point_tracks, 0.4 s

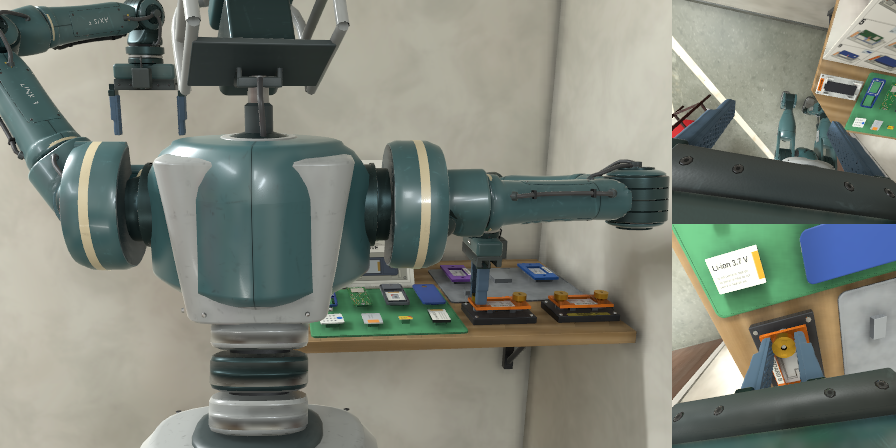R 277 138 1208, -1 97 23, -5 -23 97, 25. L -357 -183 1195, -1 97 24, 100 0 4, 110. Base. Camera 1312, 1 -97 -23
0: (481.3, 234.1, 1.180)
1: (480.7, 298.0, 1.186)
2: (474.4, 290.0, 1.230)
10: (145.1, 63.3, 1.167)
11: (183.3, 127.9, 1.198)
12: (114.9, 127.7, 1.193)
base: (0.000, 0.000, 0.000)

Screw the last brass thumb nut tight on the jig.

0: (481.3, 234.1, 1.180)
1: (481.3, 299.1, 1.180)
2: (473.8, 288.9, 1.236)
